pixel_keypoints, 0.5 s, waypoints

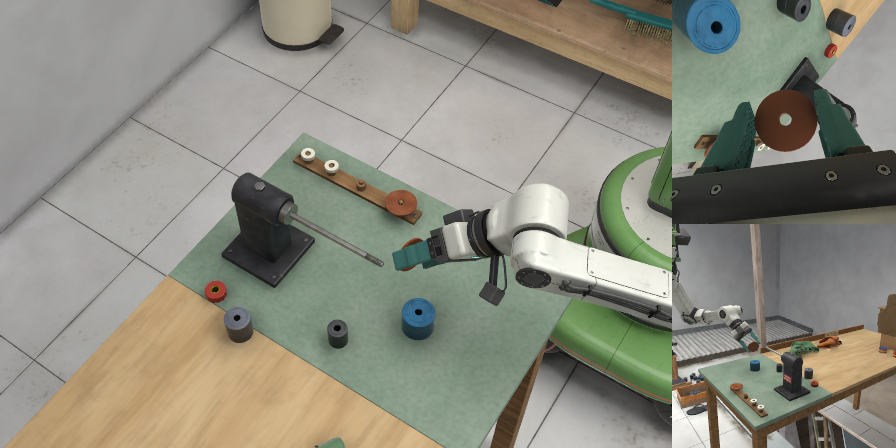R 122 54 1333, -70 28 66, -69 0 -73, 57. Base. Camera 1256, -4 -59 -80

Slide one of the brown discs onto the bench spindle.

R618543485567554484544583489 B500500500
